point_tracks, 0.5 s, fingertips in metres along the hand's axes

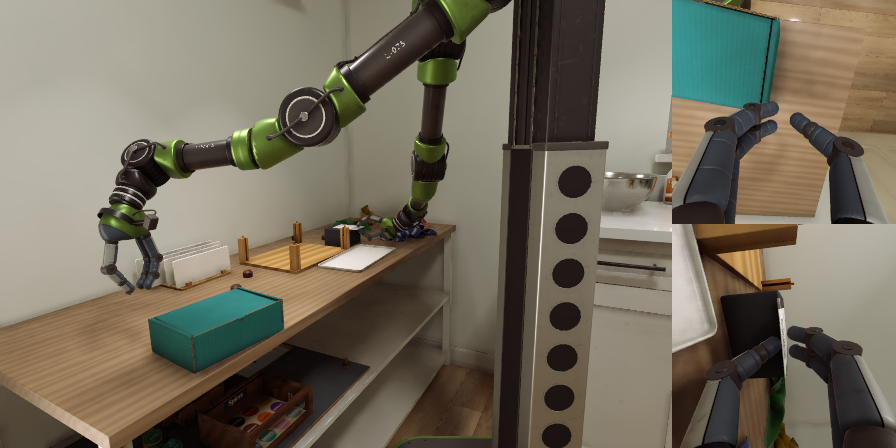R 102 15 1714, -95 -1 31, -5 -98 -18, 7, tips 0 -12 144, 12 12 146, -12 12 146. L -380 113 792, 14 98 11, -53 17 -83, 12, tips 0 15 146, 12 -14 147, -12 -14 146. Base. Camera 407, -3 -98 -18
0: (388.6, 227.1, 1.676)
1: (359.8, 229.9, 1.716)
2: (359.6, 223.5, 1.711)
3 thumb: (0.000, -0.012, 0.144)
4 index: (0.012, 0.012, 0.146)
5 middle: (-0.012, 0.012, 0.146)
10: (123.1, 220.2, 0.778)
11: (127.3, 284.8, 0.779)
12: (143.1, 279.9, 0.806)
13 thumb: (0.000, 0.015, 0.146)
14 index: (0.012, -0.014, 0.147)
15 middle: (-0.012, -0.014, 0.146)
base: (0.000, 0.000, 0.000)

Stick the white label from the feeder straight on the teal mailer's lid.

0: (388.5, 227.1, 1.676)
1: (359.8, 229.2, 1.715)
2: (359.6, 224.3, 1.712)
3 thumb: (0.000, -0.006, 0.145)
4 index: (0.012, 0.006, 0.147)
5 middle: (-0.012, 0.006, 0.147)
10: (123.1, 220.2, 0.778)
11: (127.2, 284.9, 0.778)
12: (143.2, 280.0, 0.805)
14 index: (0.012, -0.014, 0.146)
